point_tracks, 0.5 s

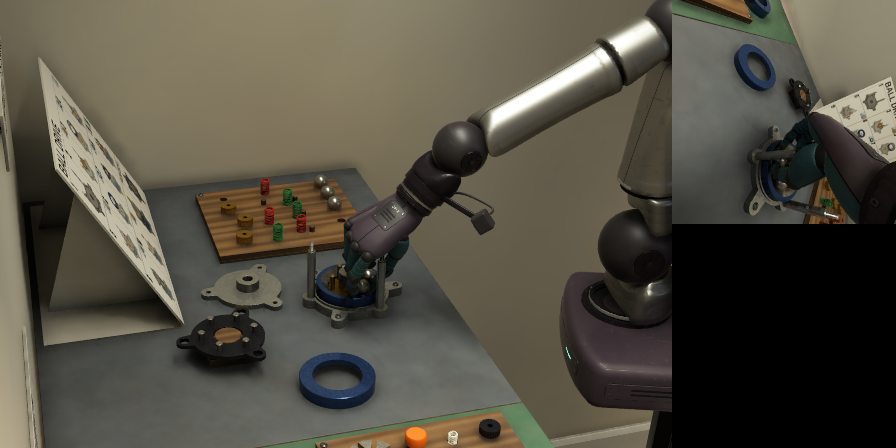R 44 85 1541, -21 71 67, -80 27 -54, 15, tips 15 25 124, 15 68 126, 7 43 67, -10 41 60, -22 40 54. Base. Camera 844, 3 -88 -48
0: (386.0, 222.5, 1.460)
1: (375.1, 278.5, 1.550)
2: (355.8, 285.8, 1.531)
3: (0.015, 0.025, 0.124)
4: (0.015, 0.068, 0.126)
5: (0.007, 0.043, 0.067)
6: (-0.010, 0.041, 0.060)
7: (-0.022, 0.040, 0.054)
base: (0.000, 0.000, 0.000)

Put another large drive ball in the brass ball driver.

0: (387.3, 194.0, 1.440)
1: (376.5, 252.3, 1.530)
2: (356.4, 259.6, 1.510)
4: (0.015, 0.069, 0.126)
5: (0.006, 0.043, 0.073)
6: (-0.010, 0.041, 0.065)
7: (-0.021, 0.039, 0.059)
